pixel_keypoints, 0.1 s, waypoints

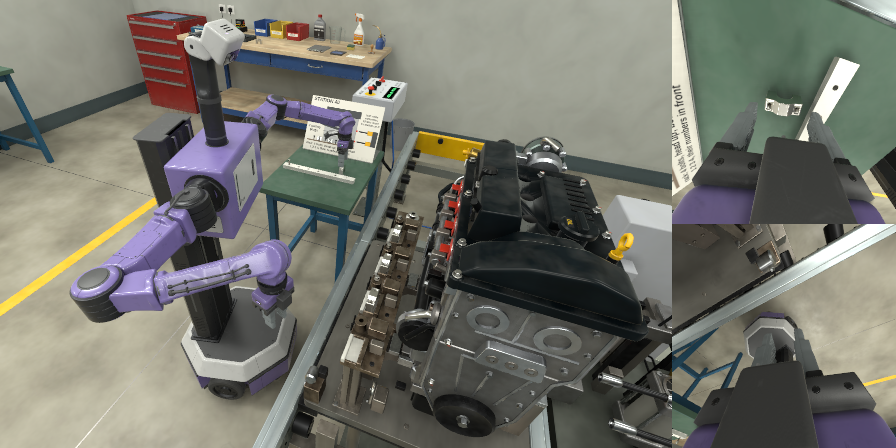R -154 239 886, -5 78 63, -60 48 -64, 30. L 35 -324 1775, -5 78 62, -25 59 -76, 73. Base. Camera 920, 5 -78 -62

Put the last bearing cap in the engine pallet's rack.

R436591500 L506380512504419511508406511 B500500500
